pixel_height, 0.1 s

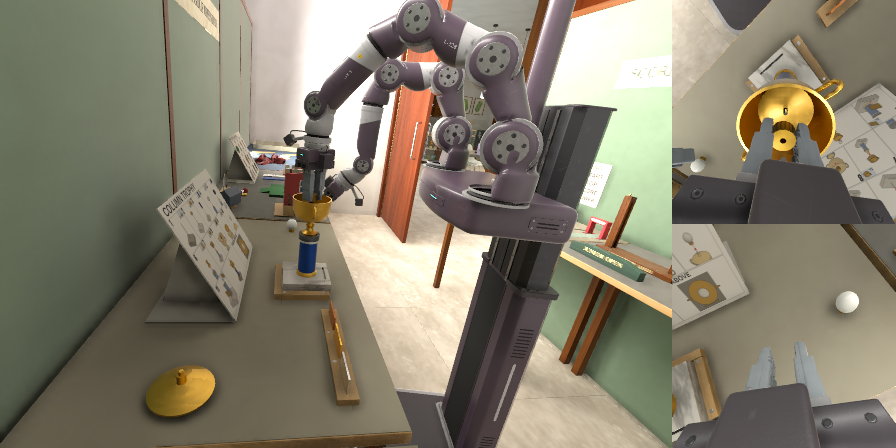R -37 327 1094, -65 75 9, 14 0 99, 24. L -38 220 840, 0 100 0, -67 0 -74, 25. Base. Camera 484, 4 33 94, 99 -11 0

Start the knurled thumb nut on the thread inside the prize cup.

R314206157 L312202245500500500475
